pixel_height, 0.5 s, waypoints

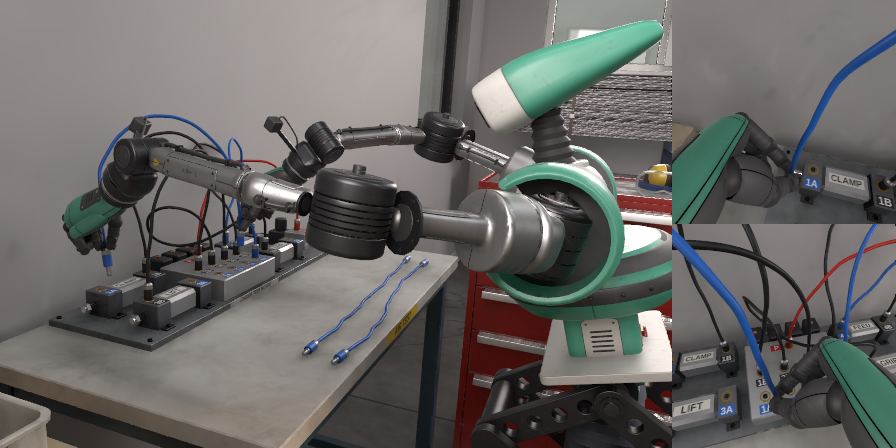R -167 256 1133, -40 83 -40, -58 10 81, 0, tips 16 39 125, 17 54 126, 6 44 65, -10 42 58, -21 41 52. L -367 258 948, 1 81 58, 99 -10 13, 0, tips 15 -38 125, 16 -56 127, 7 -44 70, -10 -41 62, -21 -40 56. Base. Camera 413, 1 21 98, 100 -5 0

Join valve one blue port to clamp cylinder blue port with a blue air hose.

R221236130502498515500t500516494i502483494m500499503r500499503l500499502 L096251127513500514501t500492498i502512496m500500499r500500500l500500500 B500500500
